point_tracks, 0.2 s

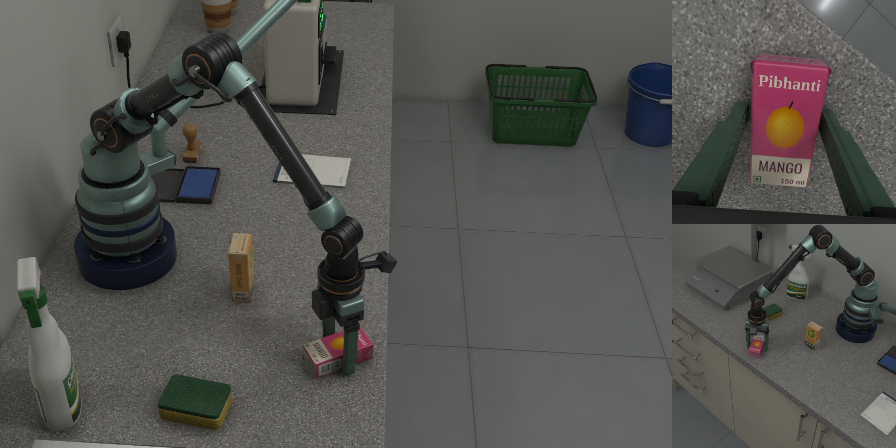R 4 203 1372, -2 79 61, 45 55 -71, 60. Camera 1007, 1 -80 -60
0: (339.4, 295.0, 1.299)
1: (326.6, 335.3, 1.400)
2: (349.2, 368.4, 1.344)

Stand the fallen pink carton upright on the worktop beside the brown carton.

0: (339.4, 295.0, 1.299)
1: (328.4, 338.0, 1.396)
2: (347.2, 365.5, 1.349)
